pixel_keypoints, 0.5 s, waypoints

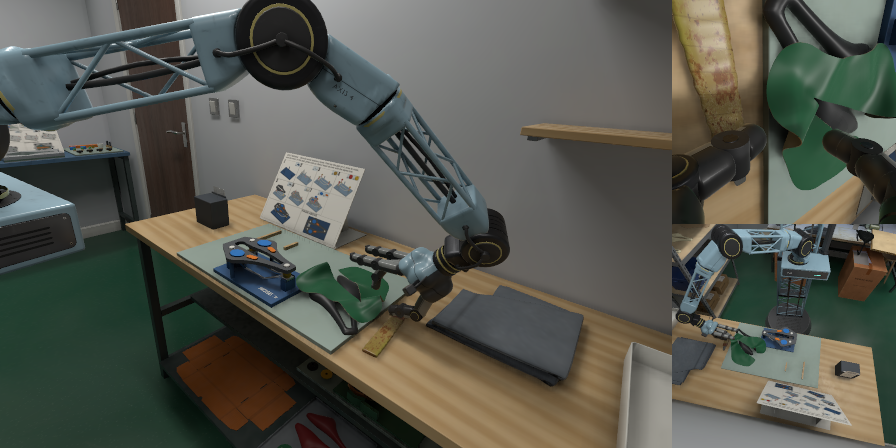R 125 176 812, -52 55 66, -55 -80 24, 46, tips 0 -27 176, 30 124 158, 0 42 178, -30 125 157. Base. Camera 514, 4 -93 -36

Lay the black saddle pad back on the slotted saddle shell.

R583570533558624527540586526t500500500i500501499m500500500r500499501 B500500500
